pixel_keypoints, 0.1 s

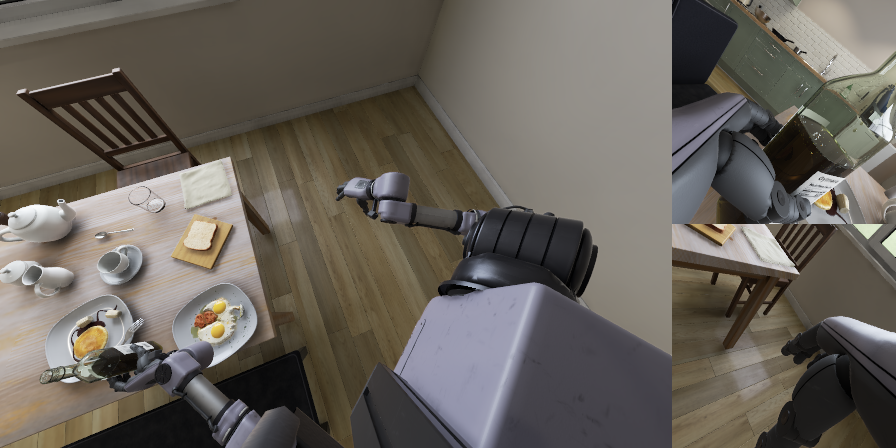R 60 -70 799, 0 36 93, -83 -52 20, 96, tips 15 -12 123, 26 105 124, 5 106 125, -16 106 122, -40 102 103. L -603 391 639, -87 -29 39, 43 -84 33, 56, tips 15 -11 124, 24 -81 125, 5 -81 125, -14 -81 122, -34 -76 110. Base. Camera 850, 0 -36 -93

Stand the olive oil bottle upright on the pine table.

R519443500 L312738503297686499282719506t506465492i499519497m500510498r499505500l500500500
